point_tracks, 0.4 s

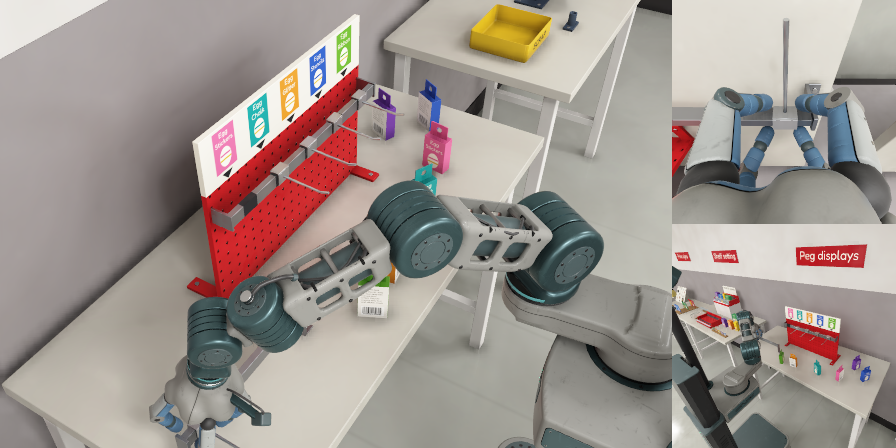R -209 302 1151, -21 63 75, -95 4 -30, 47, tips 0 -33 158, 33 0 157, 0 33 157, -34 0 158. Base. Camera 1073, 0 -74 -67
0: (204.6, 383.6, 1.061)
1: (220.3, 417.6, 1.161)
2: (175.8, 422.7, 1.140)
3: (0.000, -0.033, 0.158)
4: (0.033, 0.000, 0.157)
5: (0.000, 0.033, 0.157)
6: (-0.034, 0.000, 0.158)
base: (0.000, 0.000, 0.000)

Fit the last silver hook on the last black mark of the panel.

0: (204.7, 384.3, 1.060)
1: (212.8, 418.8, 1.157)
2: (183.2, 422.3, 1.143)
3: (0.000, -0.021, 0.158)
4: (0.022, 0.000, 0.158)
5: (0.000, 0.022, 0.158)
6: (-0.021, 0.000, 0.158)
